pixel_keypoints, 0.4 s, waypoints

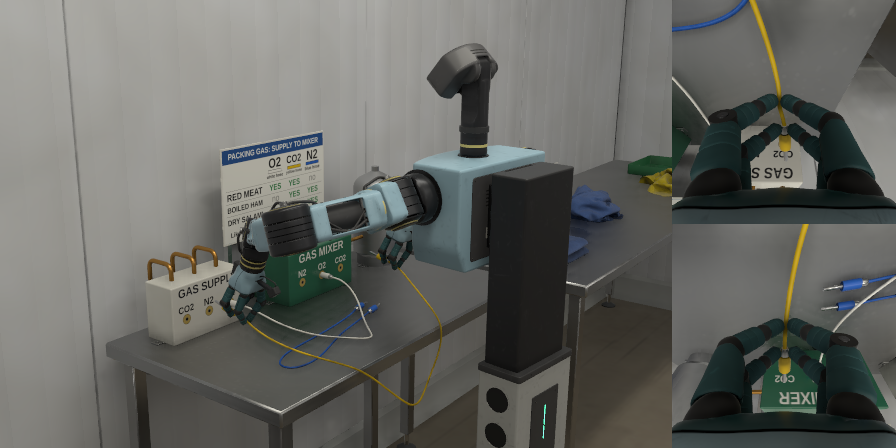R 158 105 2375, -24 86 44, -63 21 -75, 2, tips 18 -7 129, 19 11 129, -19 12 131, -19 -11 131. L -224 213 1979, -25 86 44, -63 21 -75, 1, tips 18 4 131, 19 -14 130, -19 -10 129, -19 11 129. Base. Camera 829, -1 -97 -26

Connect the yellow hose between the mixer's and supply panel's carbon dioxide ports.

R550504518545561512543563515t500508496i500487494m500483492r500517492 L396575521390644517394641514t500475484i500537476m500531479r500469479 B500500500
